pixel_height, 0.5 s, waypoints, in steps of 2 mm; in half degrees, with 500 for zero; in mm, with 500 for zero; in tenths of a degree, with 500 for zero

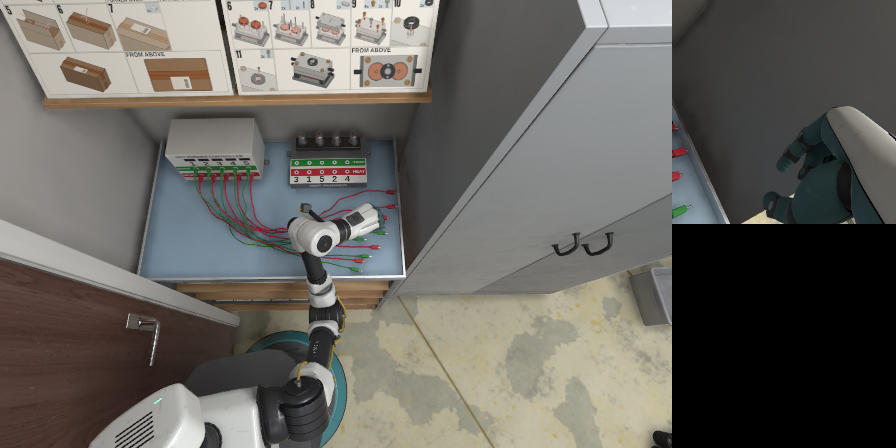R 90 977 363, 43 90 10, 71 -41 58, 10, tips 15 29 124, 15 65 125, 7 43 74, -10 40 66, -21 39 60. Base. Camera 2094, -1 94 34, 100 1 0

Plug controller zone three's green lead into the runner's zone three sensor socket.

R363227521452459476501t500500500i500500500m500500500r500500500l500500500 B500500500
